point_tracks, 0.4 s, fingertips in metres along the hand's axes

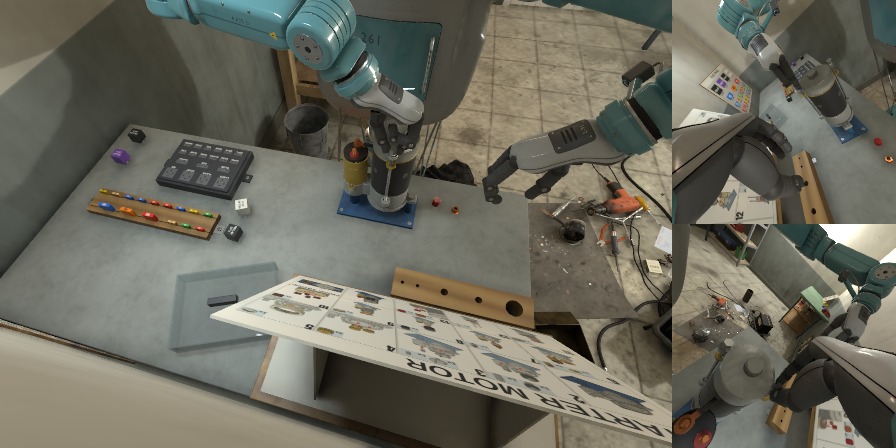R 97 -131 562, 5 52 85, 97 18 -17, 0, tips 15 37 124, 16 59 126, 6 44 69. L 266 -47 493, 4 52 85, 100 0 -4, 36, tips 15 -21 124, 24 -72 125, 6 -72 125. Base. Camera 668, -4 -52 -85
0: (400.2, 84.0, 0.460)
1: (386.0, 145.1, 0.564)
2: (397.7, 146.7, 0.560)
3 thumb: (0.015, 0.037, 0.124)
4 index: (0.016, 0.059, 0.126)
5 middle: (0.006, 0.044, 0.069)
10: (556.2, 129.8, 0.390)
11: (532.6, 191.1, 0.491)
12: (494.1, 191.3, 0.494)
13 thumb: (0.015, -0.021, 0.124)
14 index: (0.024, -0.072, 0.125)
15 middle: (0.006, -0.072, 0.125)
base: (0.000, 0.000, 0.000)

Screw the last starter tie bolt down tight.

0: (399.6, 83.5, 0.461)
1: (387.5, 142.6, 0.567)
2: (395.5, 149.1, 0.558)
3 thumb: (0.017, 0.047, 0.121)
4 index: (0.018, 0.047, 0.122)
5 middle: (0.006, 0.044, 0.066)
10: (555.8, 130.3, 0.391)
11: (532.4, 191.4, 0.492)
12: (493.8, 191.6, 0.494)
13 thumb: (0.016, -0.021, 0.124)
14 index: (0.023, -0.072, 0.125)
